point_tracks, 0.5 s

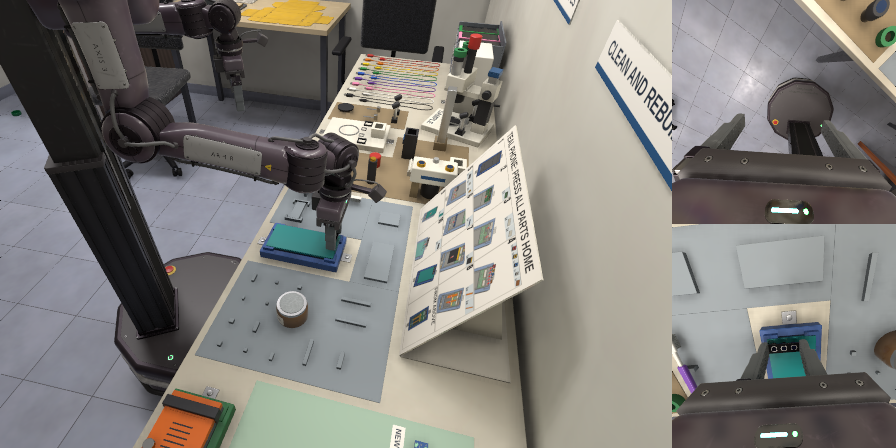R -5 27 865, -2 74 68, -25 65 -72, 43. L -275 -354 1100, -2 74 68, 31 65 -70, 110. Base. Camera 652, 2 -74 -68
0: (334.0, 192.0, 0.784)
1: (336.3, 225.8, 0.888)
2: (329.1, 245.2, 0.842)
10: (229.6, 51.7, 1.019)
11: (239.5, 106.3, 1.055)
12: (233.4, 86.5, 1.146)
base: (0.000, 0.000, 0.000)

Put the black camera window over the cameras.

0: (334.7, 193.8, 0.787)
1: (336.8, 227.6, 0.890)
2: (329.9, 246.2, 0.846)
